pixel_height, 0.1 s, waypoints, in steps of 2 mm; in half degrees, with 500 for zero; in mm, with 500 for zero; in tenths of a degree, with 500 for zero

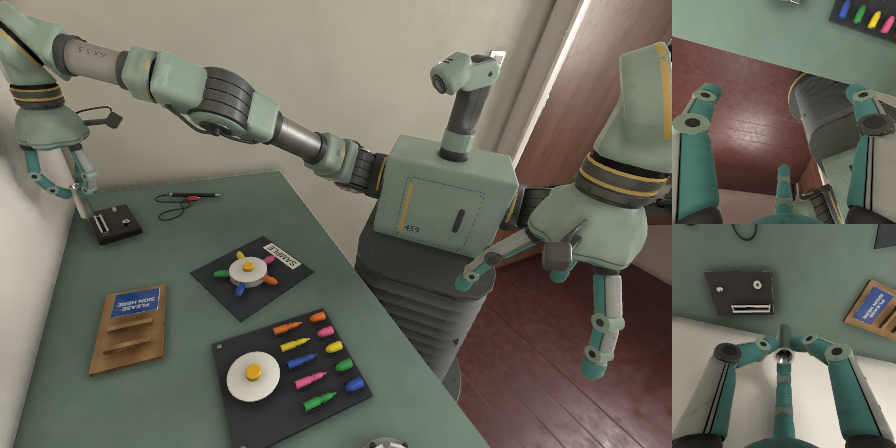R -447 324 518, 0 100 -1, 19 -1 -98, 16, tips 0 -16 146, 14 8 146, -14 8 146. L 265 268 260, 0 100 0, -95 0 33, 142, tips 0 82 147, 71 -41 147, -71 -41 147. Base. Camera 1324, 5 57 82, 100 -10 0

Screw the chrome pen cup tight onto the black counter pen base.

R091182488500526500486t500510496i489493494m512494494 L535301528500500500500 B500500501
